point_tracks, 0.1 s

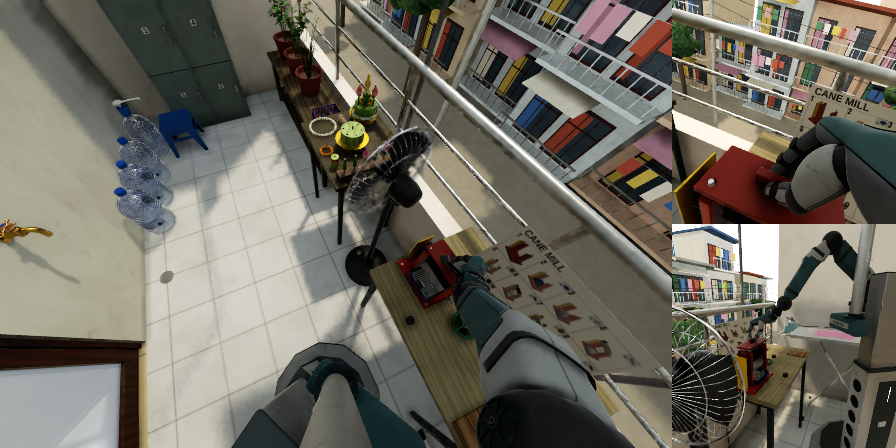R 365 121 709, -14 5 99, 93 -33 15, 6, tips 16 36 124, 21 57 125, 4 58 125. Base. Head 125 61. Camera 895, 0 -49 -87
0: (482.3, 267.3, 0.591)
1: (448.6, 263.3, 0.707)
2: (455.9, 260.3, 0.711)
3: (0.016, 0.036, 0.124)
4: (0.021, 0.057, 0.125)
5: (0.004, 0.058, 0.125)
base: (0.000, 0.000, 0.000)
head: (2.182, 1.064)

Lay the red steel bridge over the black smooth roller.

0: (481.3, 268.1, 0.593)
1: (448.7, 263.6, 0.710)
2: (454.2, 261.3, 0.713)
3: (0.020, 0.059, 0.114)
4: (0.020, 0.041, 0.118)
5: (0.005, 0.050, 0.121)
head: (2.180, 1.064)
